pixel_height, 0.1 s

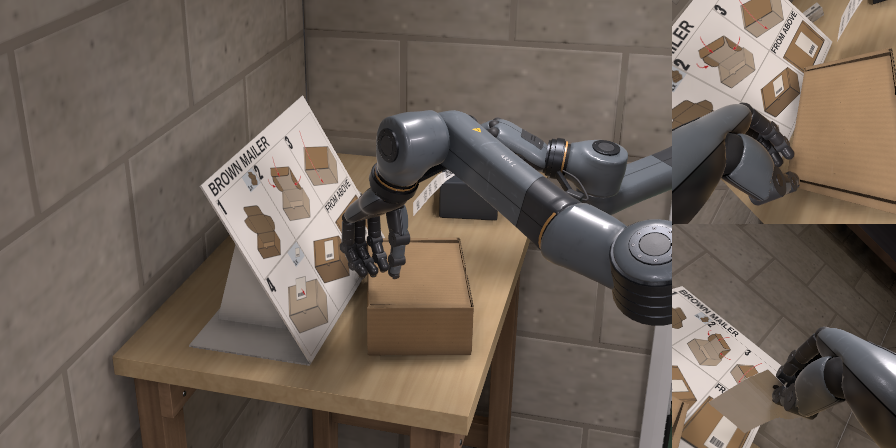R 191 582 1481, -83 50 24, -50 -86 9, 0, tips 17 41 123, 24 53 124, 6 53 124, -13 50 120. L 57 638 1236, 11 98 -15, 60 -18 -78, 16, tips 17 -30 123, 25 -62 125, 6 -63 125, -14 -63 121. Base. Camera 773, -1 42 91, 100 2 0

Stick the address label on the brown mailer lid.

R450174193502499499501t501512495i499492497m500495497r500500501 L385265136t500500500i500500500m500500500r499499500 B500500500
